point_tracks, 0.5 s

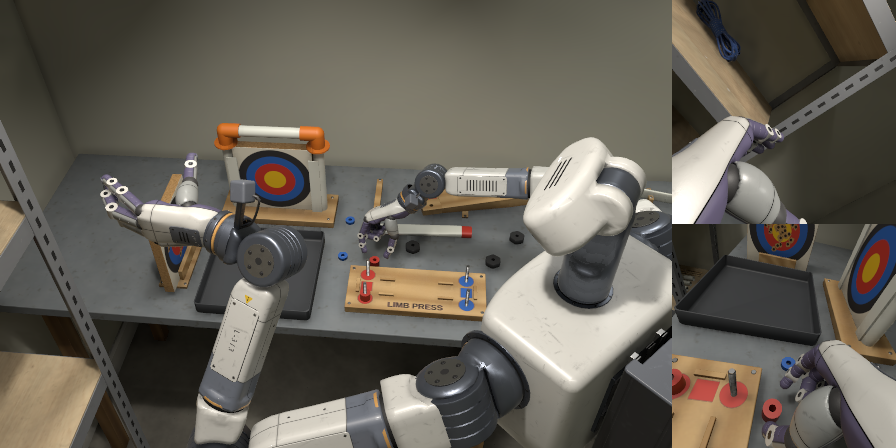R 95 64 1692, -12 93 35, -93 -22 29, 25, tips 15 18 124, 15 74 126, 6 43 74, -10 40 66, -21 39 60. L -255 -71 968, -41 -68 61, 91 -31 26, 96, tips 15 12 123, 21 -106 124, 4 -106 125, -13 -107 122, -28 -104 102. Base. Camera 2091, -4 -72 -70
0: (381.4, 202.6, 1.649)
1: (383.4, 251.6, 1.685)
2: (365.6, 247.2, 1.698)
3: (0.015, 0.018, 0.124)
4: (0.015, 0.074, 0.126)
5: (0.006, 0.043, 0.074)
6: (-0.010, 0.040, 0.066)
7: (-0.021, 0.039, 0.060)
10: (173.3, 232.0, 0.895)
11: (190.7, 159.5, 0.983)
12: (107.9, 184.2, 0.953)
13: (0.015, 0.012, 0.123)
14: (0.021, -0.106, 0.124)
15: (0.004, -0.106, 0.125)
16: (-0.013, -0.107, 0.122)
17: (-0.028, -0.104, 0.102)
base: (0.000, 0.000, 0.000)

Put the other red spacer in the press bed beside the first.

0: (381.0, 212.1, 1.666)
1: (380.4, 259.9, 1.703)
2: (367.7, 256.6, 1.713)
3: (0.015, 0.026, 0.124)
4: (0.015, 0.063, 0.126)
5: (0.006, 0.044, 0.073)
10: (173.3, 232.0, 0.895)
11: (190.8, 159.5, 0.983)
12: (108.0, 184.2, 0.953)
